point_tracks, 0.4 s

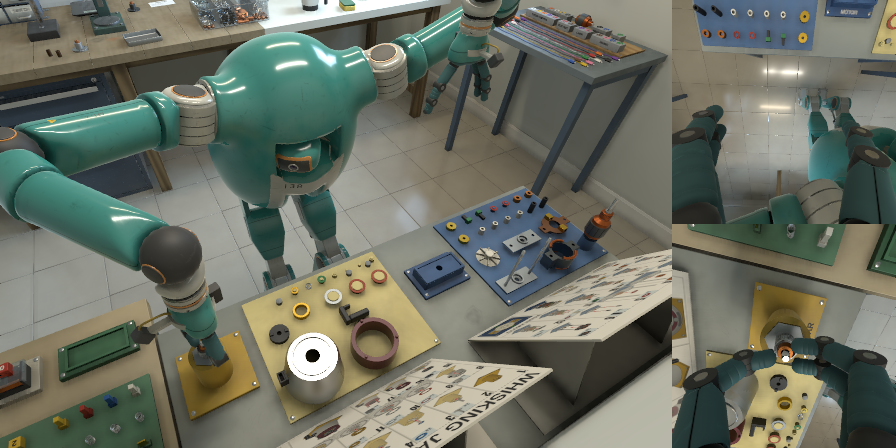R -215 204 648, -5 71 71, -68 -54 49, 14, tips 0 -16 129, 12 15 130, -12 15 130. L 268 -277 872, -1 69 73, -89 32 -32, 126, tips 0 75 145, 12 -74 147, -12 -74 147. Base. Camera 709, 1 -69 -72
0: (190.1, 305.4, 0.563)
1: (210.9, 352.9, 0.640)
2: (200.3, 338.6, 0.656)
3: (0.000, -0.016, 0.129)
4: (0.012, 0.015, 0.130)
5: (-0.012, 0.015, 0.130)
10: (469.2, 43.8, 0.784)
11: (428.5, 106.2, 0.848)
12: (480.3, 91.7, 0.895)
13: (0.000, 0.075, 0.145)
14: (0.012, -0.074, 0.147)
15: (-0.012, -0.074, 0.147)
base: (0.000, 0.000, 0.000)

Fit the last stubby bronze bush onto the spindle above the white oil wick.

0: (186.6, 300.1, 0.553)
1: (210.7, 347.4, 0.632)
2: (200.0, 333.1, 0.649)
3: (0.000, -0.017, 0.129)
4: (0.012, 0.016, 0.130)
5: (-0.012, 0.014, 0.130)
